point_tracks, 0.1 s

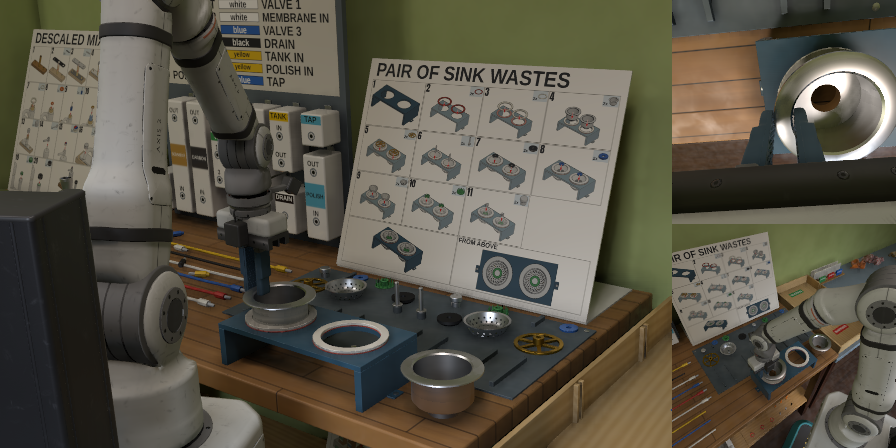R -125 96 1442, 5 95 30, 77 15 -62, 18. Camera 618, -5 -95 -29
0: (249.9, 211.2, 1.405)
1: (247.3, 281.7, 1.453)
2: (264.5, 286.4, 1.430)

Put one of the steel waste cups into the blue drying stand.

0: (249.7, 214.7, 1.406)
1: (251.3, 286.2, 1.448)
2: (260.4, 288.6, 1.436)
